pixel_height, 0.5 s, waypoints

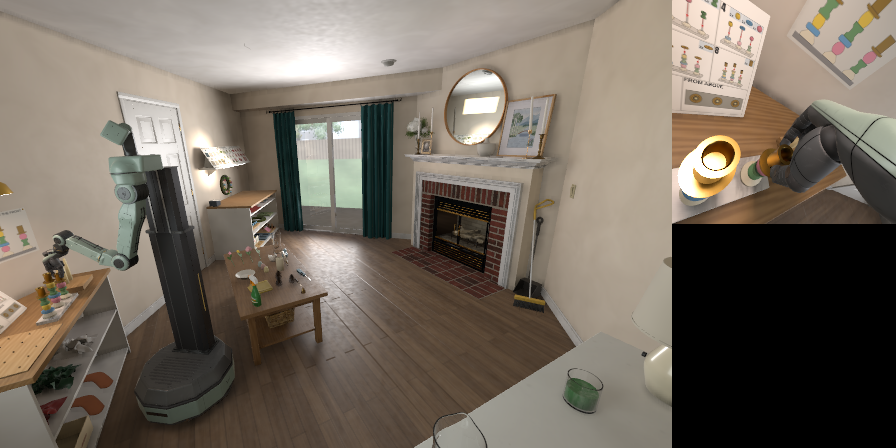R -1652 682 1479, 0 100 2, -97 -1 23, 19, tips 19 29 148, 21 81 149, 8 53 84, -14 50 75. Base. Camera 853, -1 29 96, 100 4 0

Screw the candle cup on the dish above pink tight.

R057274171500500500482t483513500i517487500m500500500r500500500 B500500499
